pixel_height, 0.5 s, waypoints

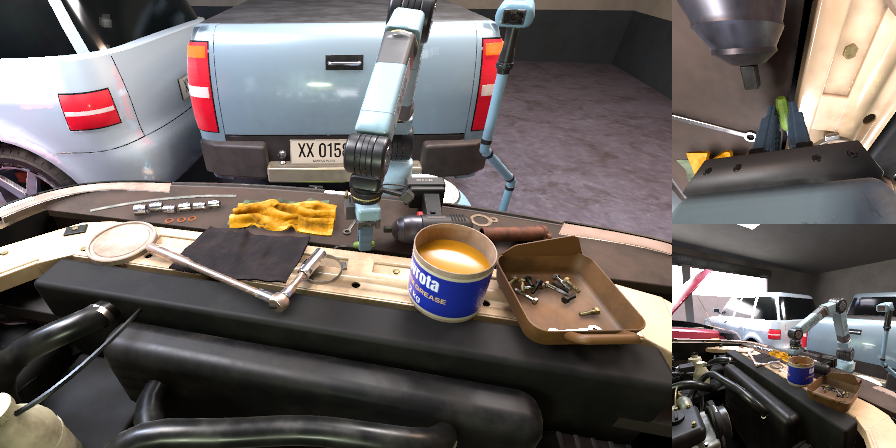R 60 546 682, 0 100 0, 10 0 -99, 16. Camera 562, -1 59 81, 100 1 0

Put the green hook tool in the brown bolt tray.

R364234038500500500485
